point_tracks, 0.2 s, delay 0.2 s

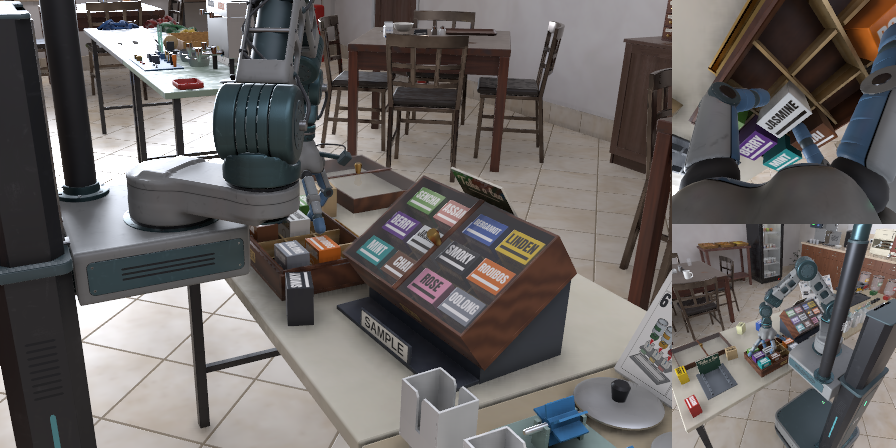R -84 -19 1441, -8 94 34, -90 7 -42, 50, tips 0 -38 157, 126 0 136, 0 31 157, -126 0 136. Base. Camera 594, 1 -93 -37
0: (297.4, 156.2, 1.400)
1: (309.4, 212.3, 1.456)
2: (277.3, 214.6, 1.426)
3: (0.000, -0.038, 0.157)
4: (0.126, 0.000, 0.136)
5: (0.000, 0.031, 0.157)
6: (-0.126, 0.000, 0.136)
base: (0.000, 0.000, 0.000)

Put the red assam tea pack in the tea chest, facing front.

0: (298.4, 153.8, 1.399)
1: (308.9, 210.3, 1.454)
2: (277.5, 212.0, 1.424)
3: (0.000, -0.037, 0.157)
